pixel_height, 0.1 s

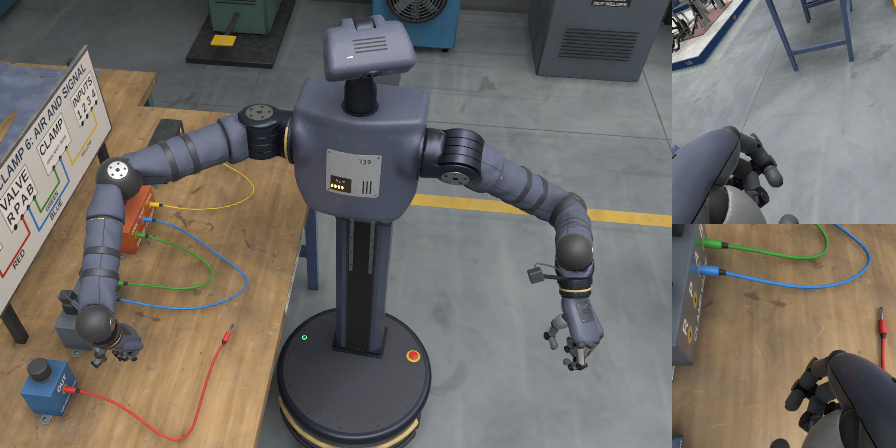R -502 1261 810, -40 90 -18, 52 38 77, 14, tips 17 26 106, 17 68 108, 6 44 74, -10 39 65, -22 40 58. L 452 1149 744, -22 97 -10, -40 1 92, 14, tips 17 -26 106, 17 -68 108, 6 -44 74, -10 -40 66, -22 -39 59. Base. Camera 1366, 0 72 70, 100 0 0

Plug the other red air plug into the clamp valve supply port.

R132349109508529493500t500500500i500500500m500500500r500501501l500500502 L557356217500500500501t499500500i500499500m500500500r500500500l500500500 B500500500
